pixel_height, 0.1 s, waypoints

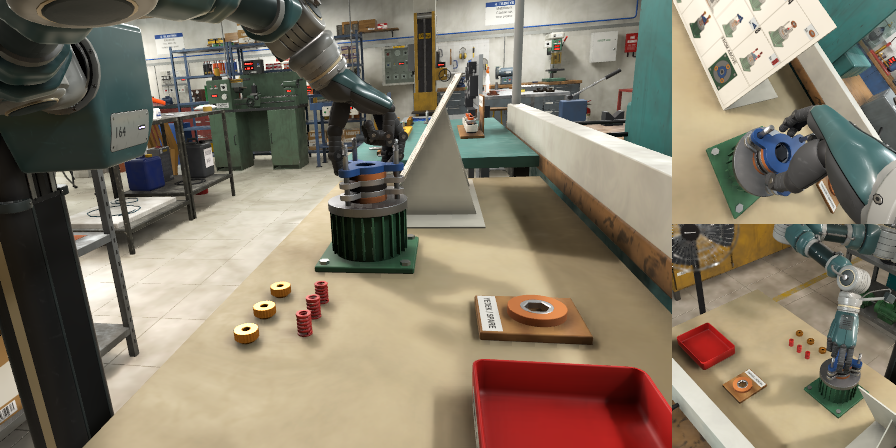R 35 117 721, -1 100 0, 92 1 38, 65, tips 15 7 125, 24 86 126, 6 87 126, -10 41 66, -22 39 60. Base. Camera 264, -2 28 96, 100 7 0

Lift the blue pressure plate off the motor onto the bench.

R364161147500501500499t500501500i500500500m500499500r500500500l500500500 B500500500
